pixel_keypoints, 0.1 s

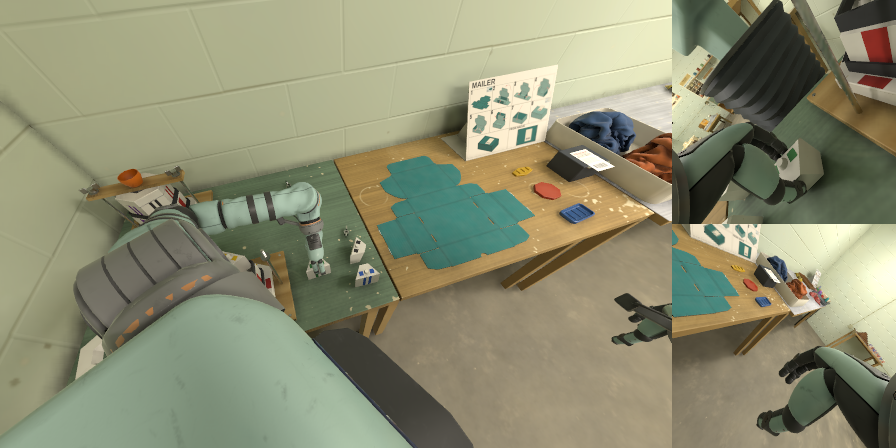R 521 188 396, 4 60 80, 88 -39 25, 50, tips 13 8 105, 18 71 105, 4 71 106. L -56 119 659, 4 60 80, -30 -75 58, 31, tips 13 -17 104, 18 -60 105, 3 -60 105. Base. Head 42 50. Camera 643, -5 -60 -80

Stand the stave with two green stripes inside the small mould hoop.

R870627500779673498803641502t500500500i500500500m500500500 L475523494478549488481564502t502476493i499516495m500509497 B500500500
